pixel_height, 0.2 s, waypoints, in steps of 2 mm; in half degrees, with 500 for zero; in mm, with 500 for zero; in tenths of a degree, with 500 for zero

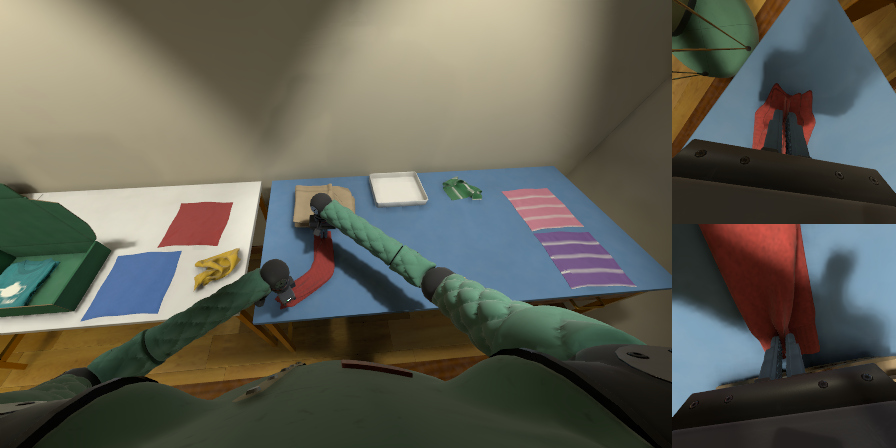R -54 848 595, 1 100 0, -100 1 -1, 7. L -186 848 305, 0 100 0, -58 0 82, 7. Base. Camera 1667, 0 79 61, 100 0 0

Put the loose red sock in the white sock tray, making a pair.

R323234410500500500511 L286296410500500500512
